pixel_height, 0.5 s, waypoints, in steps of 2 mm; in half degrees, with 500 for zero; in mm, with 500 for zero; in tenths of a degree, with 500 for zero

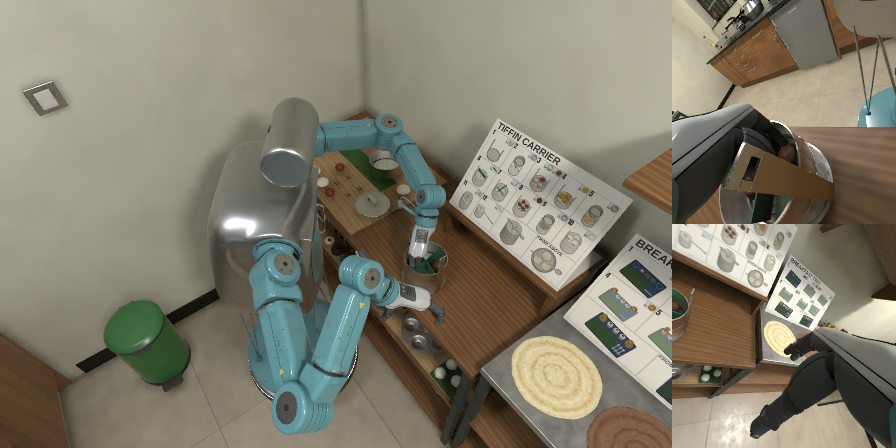R 94 895 486, 0 100 0, 100 0 -4, 96, tips 15 -12 123, 21 106 124, 4 106 125. L 148 1120 799, -5 100 6, 22 -5 97, 22, tips 14 -22 125, 15 -72 126, 6 -44 66. Base. Camera 1947, -6 75 65, 100 9 0

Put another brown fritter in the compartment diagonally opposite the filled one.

R410315526t500500500i500500500 L413259418500500500501t500501500i500500500m500500500 B500500500
